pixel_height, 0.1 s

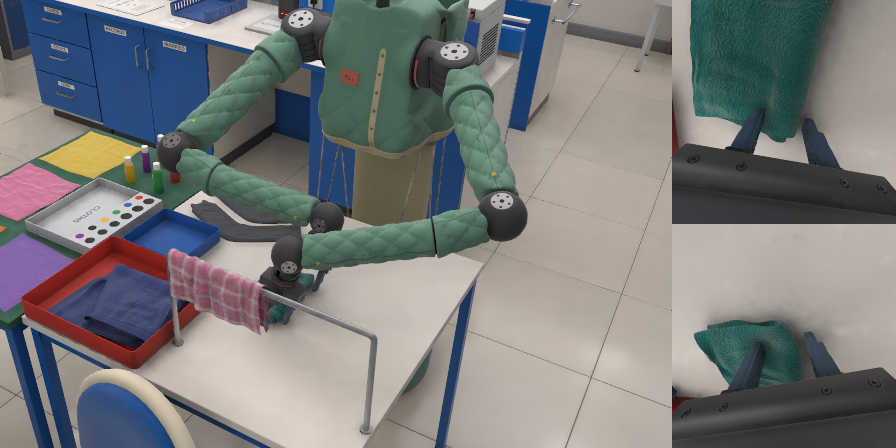R -31 1221 1537, -23 97 1, 85 21 -49, 52. L -103 1220 1401, -17 98 12, 86 20 -47, 49. Base. Camera 1242, 2 56 83, 100 -4 0

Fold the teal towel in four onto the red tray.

R305281019500500500499 L275313020500500500500 B500500500
